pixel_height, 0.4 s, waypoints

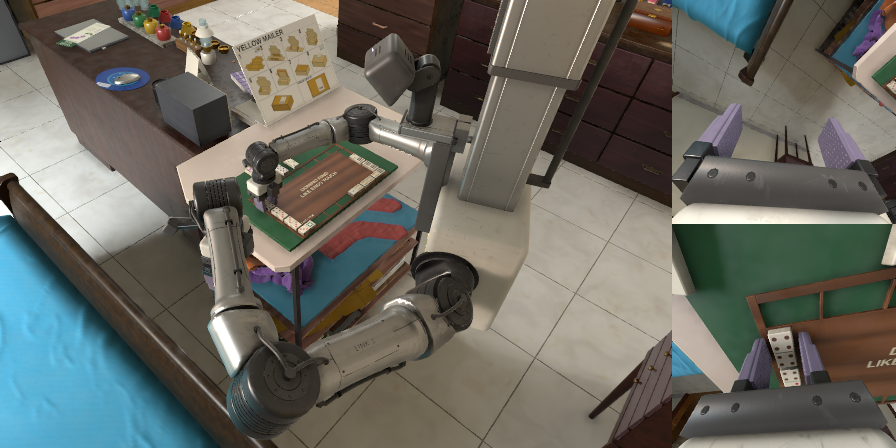R -181 983 1035, 0 100 0, 66 0 75, 36. L -179 707 565, 0 100 0, 32 0 95, 94. Base. Camera 1010, 2 72 70, 100 -3 0

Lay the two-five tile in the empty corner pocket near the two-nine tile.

R265199037500500500499 L231265303
